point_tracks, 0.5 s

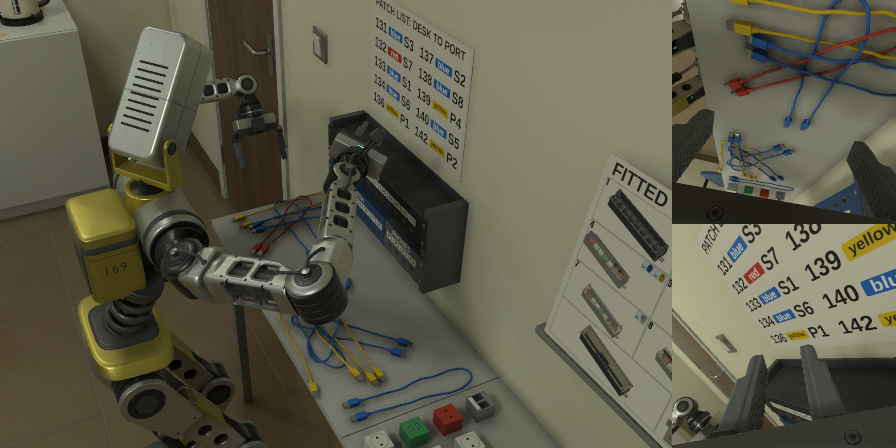R 77 -196 1614, 31 -56 77, 89 46 -3, 28. L -201 -178 2103, 23 97 10, 90 -25 35, 110. Base. Camera 1245, 0 -82 -57
0: (354.7, 158.6, 1.522)
1: (361.3, 125.7, 1.615)
2: (381.3, 136.0, 1.613)
10: (252.0, 116.4, 2.091)
11: (284.2, 153.7, 2.126)
12: (240.3, 164.1, 2.080)
base: (0.000, 0.000, 0.000)

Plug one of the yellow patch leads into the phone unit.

0: (332.9, 170.1, 1.549)
1: (357.0, 157.2, 1.654)
2: (366.6, 176.6, 1.647)
10: (251.7, 116.4, 2.092)
11: (284.1, 153.6, 2.125)
12: (240.2, 164.1, 2.080)
